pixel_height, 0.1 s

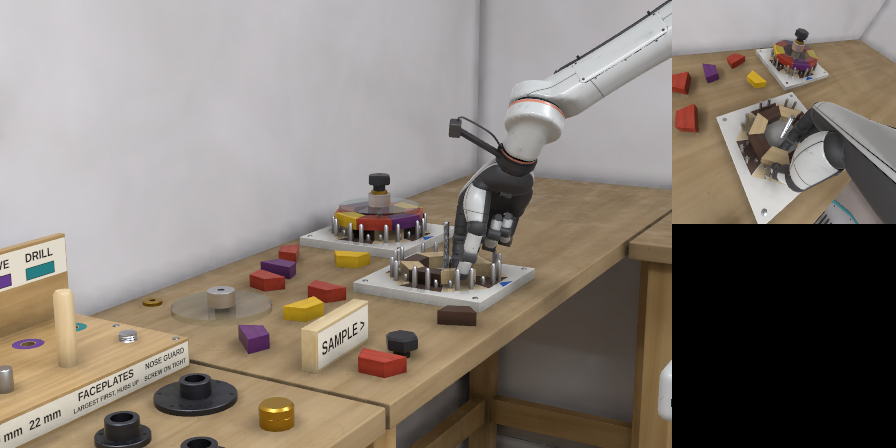R 201 457 1663, -27 94 -22, -8 20 98, 12, tips 24 45 176, 22 94 178, 9 64 89, -15 61 79, -31 59 72. Base. Camera 503, 0 22 97, 100 1 0

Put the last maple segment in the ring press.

R462266047500500500503t499497500i500501499m500500500r500500500l501500500 B500500500
